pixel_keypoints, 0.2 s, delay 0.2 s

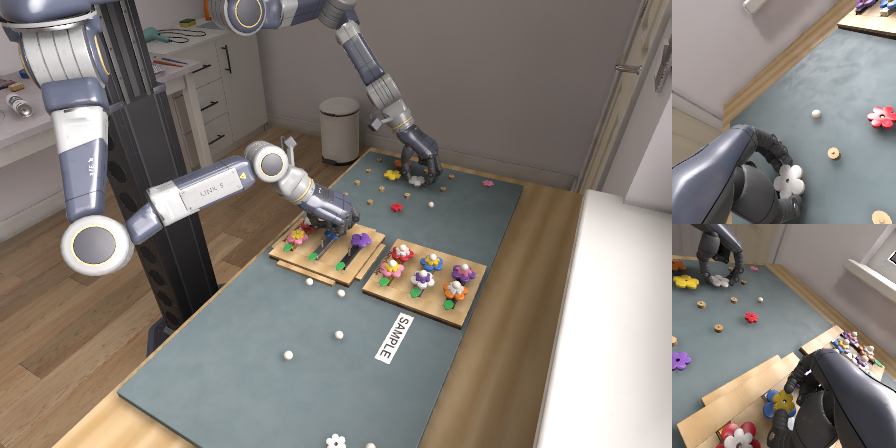R -3 11 934, 5 66 75, 100 -1 -6, 11, tips 18 29 106, 17 64 108, 7 44 67, -10 42 60, -21 40 54. L 212 -116 1119, 4 80 60, -86 -28 42, 35, tips 15 -22 124, 24 -71 125, 6 -72 125, -10 -40 63, -21 -40 57. Base. Camera 614, -3 -80 -60

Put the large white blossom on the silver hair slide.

R495452504492510504503510504t500501499i500497499m500500501r500500500l500500499 L584362493574424491588429497t500495499i500504499m500503499r500500497l500500497 B500500500
